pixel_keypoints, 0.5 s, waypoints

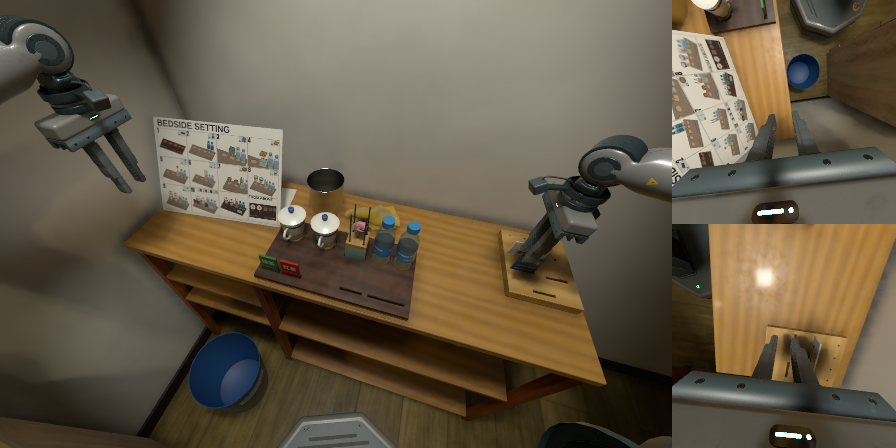R 463 68 639, 0 68 74, 30 -70 65, 24. L -455 -94 593, 0 67 74, -30 71 -64, 30. Base. Camera 655, 0 -67 -74

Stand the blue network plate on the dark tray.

R744490537713550534709530532 L259362501287446501304426501 B500500500
